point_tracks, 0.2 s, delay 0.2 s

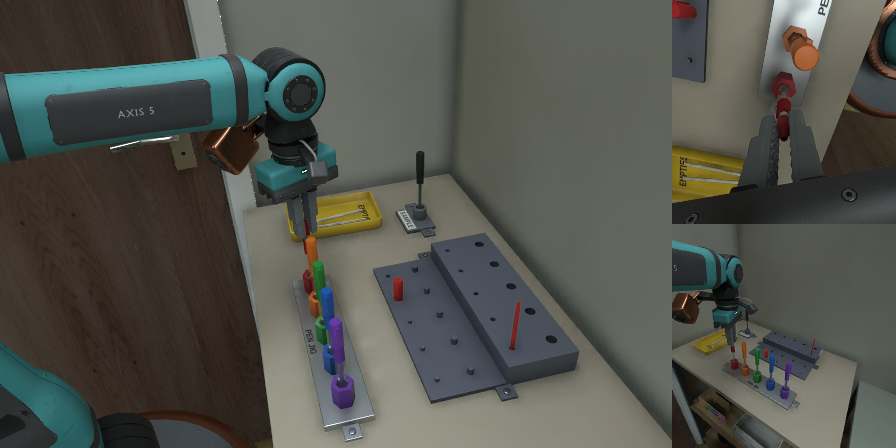R -47 4 824, 8 83 56, -79 40 -47, 11. Camera 597, -8 -83 -56
0: (294.5, 155.3, 0.757)
1: (312.2, 221.4, 0.831)
2: (295.9, 229.4, 0.817)

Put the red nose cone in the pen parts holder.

0: (293.8, 136.8, 0.742)
1: (311.3, 206.1, 0.816)
2: (295.8, 213.5, 0.802)
